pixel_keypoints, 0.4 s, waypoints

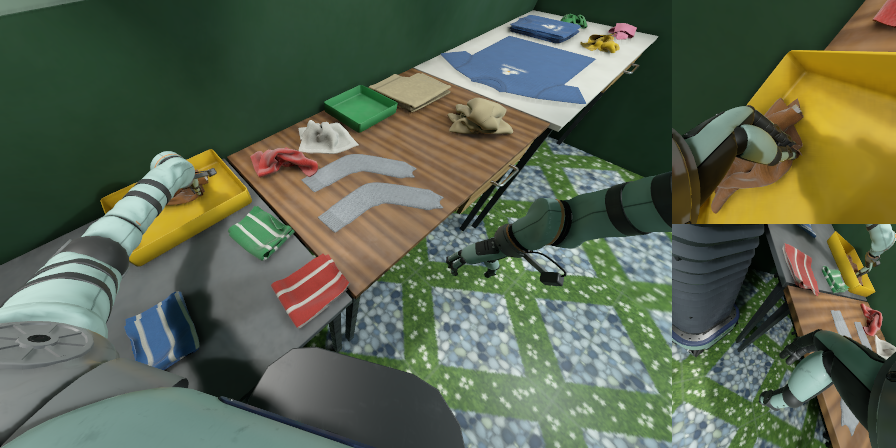R 310 111 560, 26 61 75, -93 -5 36, 53, tips 13 7 104, 18 72 106, 3 72 105. L -452 -108 802, 0 55 83, 59 67 -44, 0, tips 11 -34 105, 18 -41 105, 3 -41 106. Base. Head 14 49. Camera 1381, -3 -58 -81

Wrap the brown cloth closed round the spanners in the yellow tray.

R643527499653574497615567502t500500500i500501500m500500500 L340401482361447484358439489t507466480i496522488m501513492 B500500500 E499500
